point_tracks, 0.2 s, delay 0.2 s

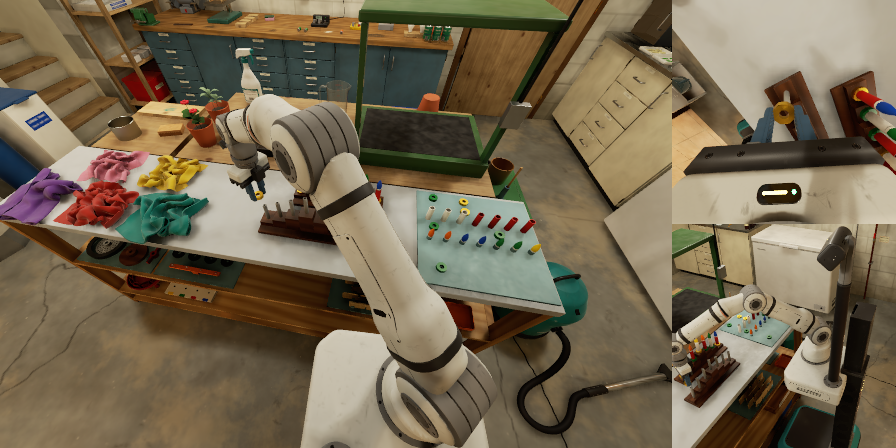R -245 -95 780, 0 62 78, 55 -66 52, 29. Base. Camera 707, 0 -62 -79
0: (245.9, 161.2, 0.686)
1: (251.1, 197.2, 0.767)
2: (262.1, 188.0, 0.793)
base: (0.000, 0.000, 0.000)

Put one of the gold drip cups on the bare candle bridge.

0: (250.5, 167.2, 0.702)
1: (258.3, 199.0, 0.791)
2: (262.7, 195.2, 0.802)
